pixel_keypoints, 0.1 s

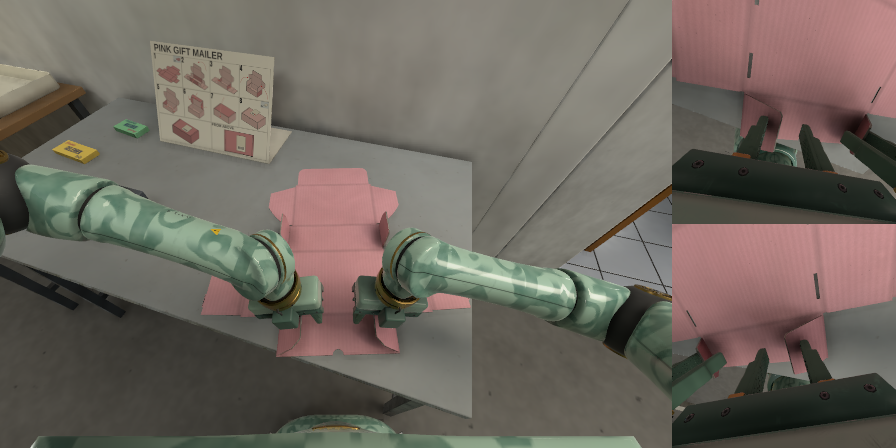R 67 178 516, -20 62 76, 98 11 16, 45. L -61 178 516, 19 60 77, 98 -14 -13, 45. Base. Head 0 52. Camera 1356, 0 -62 -79

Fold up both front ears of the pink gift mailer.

R557607544517642532548645537 L444609544484641533453646538 B500500500
